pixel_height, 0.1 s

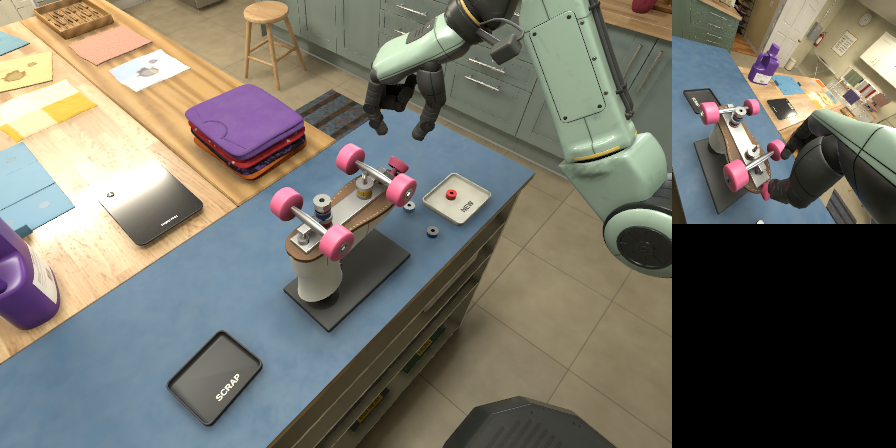R 86 388 519, 1 100 0, -96 1 26, 22, tips 20 27 148, 20 83 149, 8 52 89, -13 48 79. Camera 704, -2 76 64, 100 3 0

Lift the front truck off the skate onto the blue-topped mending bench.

R379136308500490501501t500500501i499502500m499500501r500500501
